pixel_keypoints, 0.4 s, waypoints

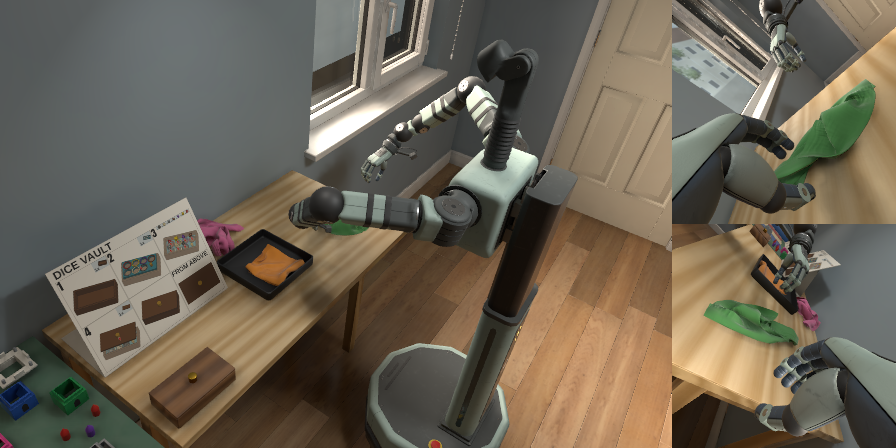R 136 -166 2009, -22 83 50, -79 14 -59, 31, tips 13 17 104, 18 61 105, 3 61 105, -10 61 102. L -59 -9 1802, 4 54 84, -27 82 -51, 39, tips 12 -14 105, 20 -65 105, 5 -65 105, -8 -34 55. Base. Camera 1194, 8 -78 -62

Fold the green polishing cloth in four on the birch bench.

R544388500540431498531432502t500500500i500500500m500501500r500500500 L474472536479505541488485533t500500500i500500500m500500500r500500500
